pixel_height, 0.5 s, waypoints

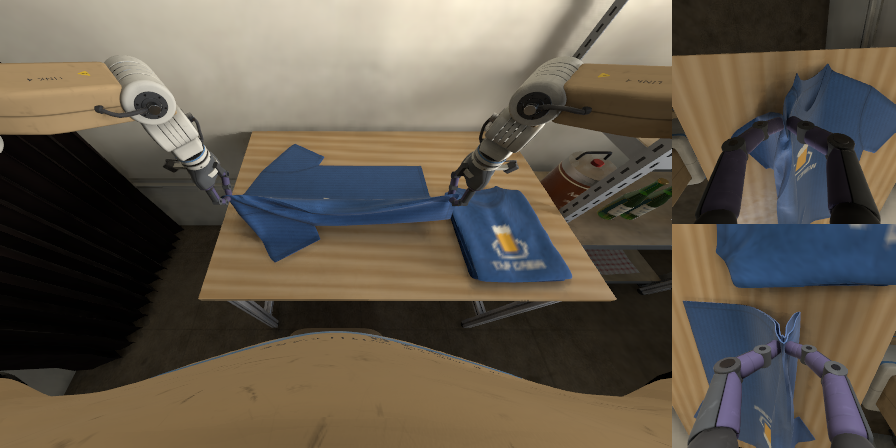R 323 483 396, 0 99 13, -1 13 -99, 1, tips 0 -10 144, 0 7 144. L -301 482 398, 0 99 13, 1 -13 99, 0, tips 0 10 144, 0 -6 144. Base. Head 0 57. Camera 645, 0 84 54, 100 0 0

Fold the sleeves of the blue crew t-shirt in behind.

R454193176504500500499t500520490i500471482 L224192178504500500500t500481490i500529482 B500500500
